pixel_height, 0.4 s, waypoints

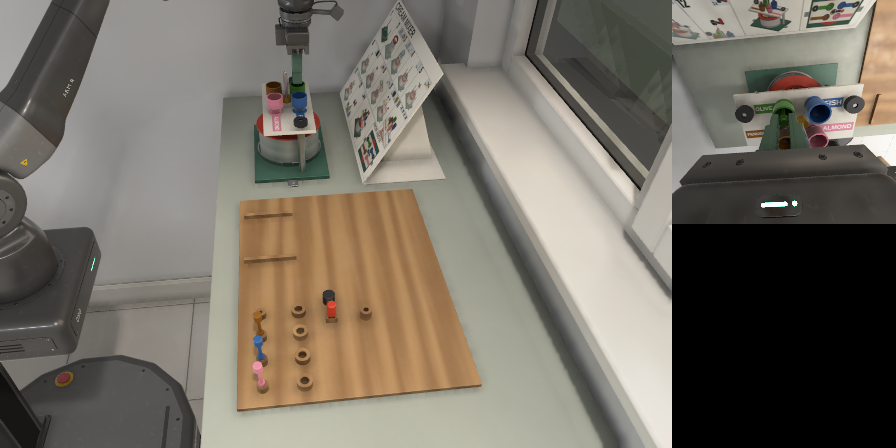R -85 588 1174, -2 100 -3, 12 -2 -99, 13. Base. Camera 773, 0 66 75, 100 0 0

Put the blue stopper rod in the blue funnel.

R296071195500500500511 B500500500
